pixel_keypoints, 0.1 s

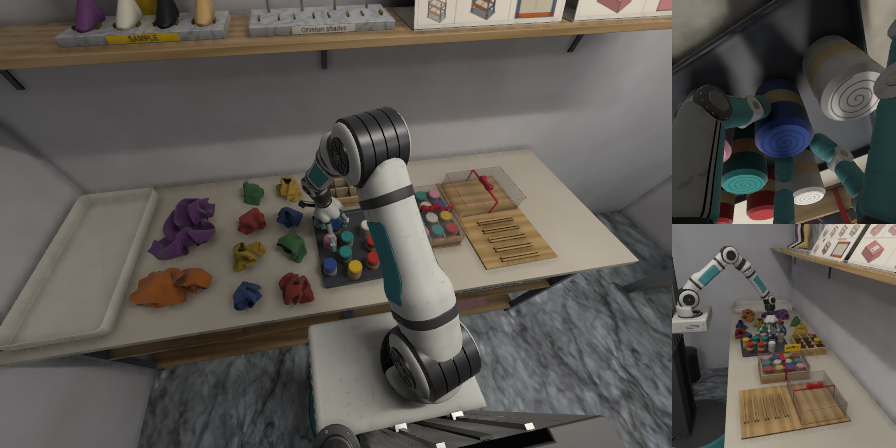R -8 0 973, 22 51 83, 92 -40 0, 48, tips 0 -31 147, 110 -36 132, 19 26 147, -19 26 147, -111 -36 131. Base. Camera 853, 0 -59 -81

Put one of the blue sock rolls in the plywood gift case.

R489472498491501498503494498t500511495i494502505m494492496r506491496l506502505 B500500500
